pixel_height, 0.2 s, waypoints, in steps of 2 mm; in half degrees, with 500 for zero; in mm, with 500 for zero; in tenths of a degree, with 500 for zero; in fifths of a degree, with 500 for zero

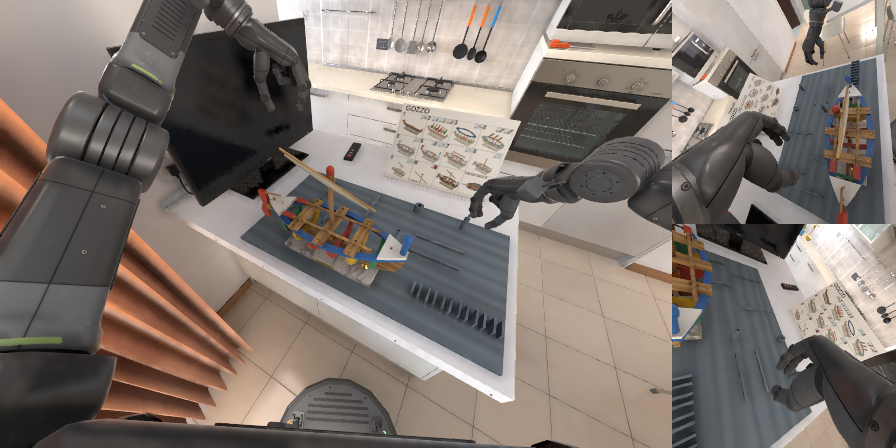R 343 372 364, -1 100 0, -27 0 96, 23, tips 15 28 124, 23 66 125, 6 67 126, -10 40 66, -22 39 59. L -110 176 518, 0 100 0, -98 0 -18, 44, tips 14 -17 124, 24 -77 126, 6 -77 126, -10 -40 66, -21 -39 60. Base. Head 3 47. Camera 1485, 0 73 68, 100 0 0

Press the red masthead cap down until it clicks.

done
